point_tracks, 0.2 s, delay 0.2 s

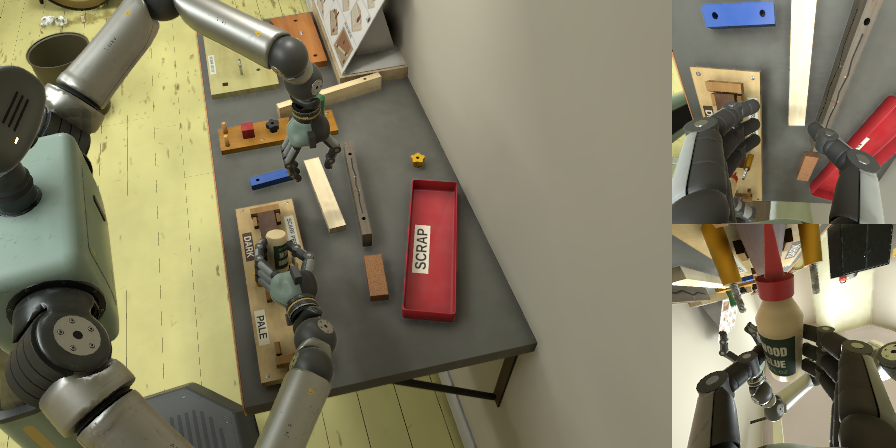R -119 53 1267, -35 -66 67, -93 19 -31, 36, tips 0 -28 145, 23 25 146, 0 26 146, -23 26 146. L -54 -131 1401, 4 65 76, 98 -19 11, 55, tips 0 37 145, 23 -36 147, 0 -36 147, -23 -36 147. Base. Camera 1132, -5 -65 -76
0: (294.9, 292.1, 1.187)
1: (289.9, 246.3, 1.275)
2: (263.4, 251.8, 1.258)
3: (0.000, -0.028, 0.145)
4: (0.023, 0.025, 0.146)
5: (0.000, 0.026, 0.146)
6: (-0.023, 0.026, 0.146)
10: (306.9, 123.8, 1.309)
11: (327.3, 161.9, 1.405)
12: (294.5, 167.8, 1.397)
13: (0.000, 0.037, 0.145)
14: (0.023, -0.036, 0.147)
15: (0.000, -0.036, 0.147)
16: (-0.023, -0.036, 0.147)
base: (0.000, 0.000, 0.000)

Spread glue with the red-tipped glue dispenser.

0: (294.6, 293.7, 1.191)
1: (286.9, 248.7, 1.278)
2: (267.3, 252.7, 1.265)
3: (0.000, -0.010, 0.139)
4: (0.023, 0.017, 0.144)
5: (0.000, 0.017, 0.144)
6: (-0.023, 0.017, 0.144)
10: (306.9, 123.9, 1.309)
11: (327.5, 161.9, 1.404)
12: (294.3, 167.8, 1.396)
13: (0.000, 0.038, 0.145)
